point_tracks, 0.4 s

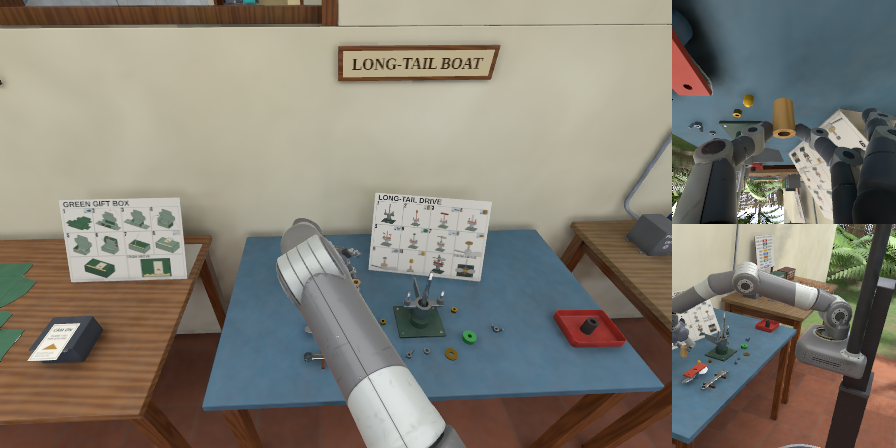R 63 196 1082, 56 59 59, -7 -67 74, 26, tips 0 -25 175, 30 107 170, 0 23 178, -30 107 170. Base. Camera 927, 0 -78 -63
0: (333.6, 262.7, 1.012)
1: (354.3, 286.4, 1.065)
2: (352.7, 275.6, 1.099)
3: (0.000, -0.025, 0.175)
4: (0.030, 0.107, 0.170)
5: (0.000, 0.023, 0.178)
6: (-0.030, 0.107, 0.170)
base: (0.000, 0.000, 0.000)

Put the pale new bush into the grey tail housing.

0: (351.1, 248.1, 0.948)
1: (371.7, 273.4, 1.004)
2: (370.7, 265.8, 1.026)
3: (0.000, -0.013, 0.171)
4: (0.030, 0.099, 0.175)
5: (0.000, 0.004, 0.170)
6: (-0.030, 0.095, 0.176)
